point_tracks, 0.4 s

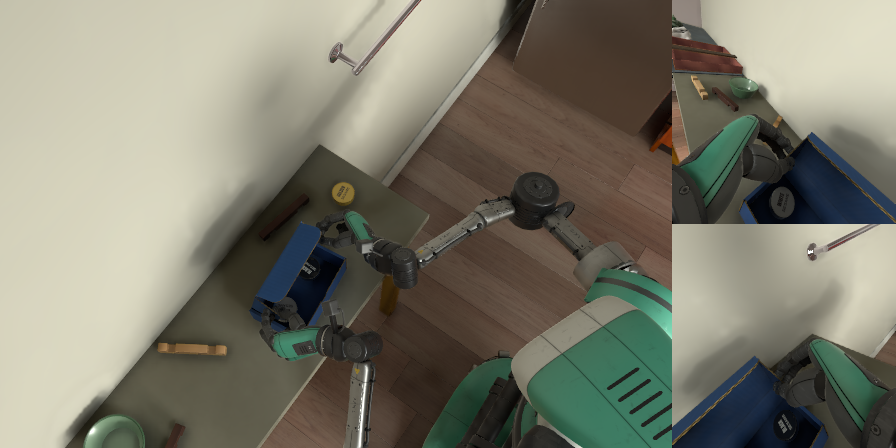R -34 23 1405, -82 20 54, 2 -93 38, 0, tips 17 39 124, 24 55 125, 6 52 125, -10 42 58, -22 41 53. L -127 182 1339, -44 -43 79, 84 -51 18, 0, tips 17 -39 124, 24 -55 125, 6 -53 124, -10 -41 58, -22 -41 52. Base. Camera 1456, -3 -38 -92
0: (366.7, 222.5, 1.340)
1: (319.0, 238.4, 1.401)
2: (319.3, 229.6, 1.408)
3: (0.017, 0.039, 0.124)
4: (0.024, 0.055, 0.125)
5: (0.006, 0.052, 0.125)
6: (-0.010, 0.042, 0.058)
7: (-0.022, 0.041, 0.053)
10: (295.3, 347.5, 1.245)
11: (276.5, 310.3, 1.341)
12: (268.1, 315.6, 1.337)
13: (0.017, -0.039, 0.124)
14: (0.024, -0.055, 0.125)
15: (0.006, -0.053, 0.124)
16: (-0.010, -0.041, 0.058)
17: (-0.022, -0.041, 0.052)
base: (0.000, 0.000, 0.000)

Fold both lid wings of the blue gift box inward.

0: (377.6, 238.2, 1.372)
1: (327.1, 251.6, 1.423)
2: (327.4, 242.4, 1.431)
3: (0.017, 0.037, 0.124)
4: (0.023, 0.054, 0.125)
5: (0.006, 0.054, 0.125)
6: (-0.010, 0.041, 0.058)
7: (-0.021, 0.041, 0.052)
10: (310.7, 357.6, 1.281)
11: (289.4, 316.7, 1.370)
12: (281.1, 321.9, 1.366)
13: (0.015, -0.046, 0.123)
14: (0.023, -0.051, 0.124)
15: (0.006, -0.054, 0.124)
16: (-0.010, -0.042, 0.058)
17: (-0.021, -0.041, 0.052)
